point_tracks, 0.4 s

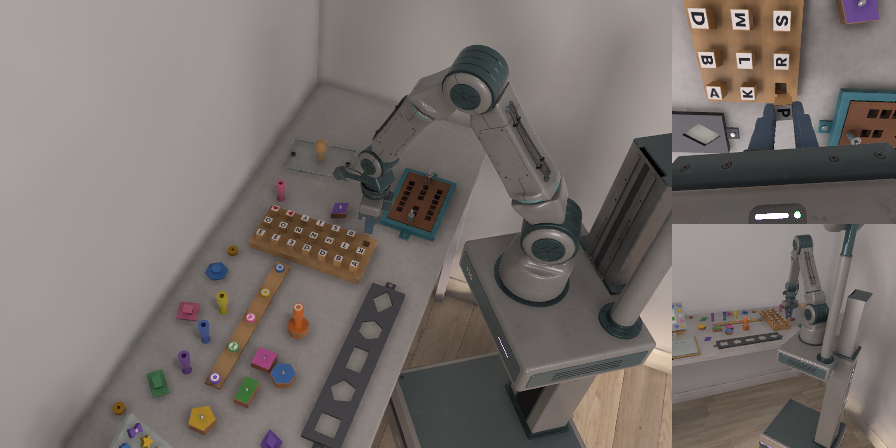R 83 2 1757, -5 65 76, 26 -73 64, 18. Base. Camera 1413, 5 -66 -75
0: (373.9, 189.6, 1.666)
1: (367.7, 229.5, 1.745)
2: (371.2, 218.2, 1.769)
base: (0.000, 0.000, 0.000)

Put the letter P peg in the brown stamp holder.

0: (393.6, 164.4, 1.699)
1: (388.9, 202.4, 1.783)
2: (388.1, 196.3, 1.796)
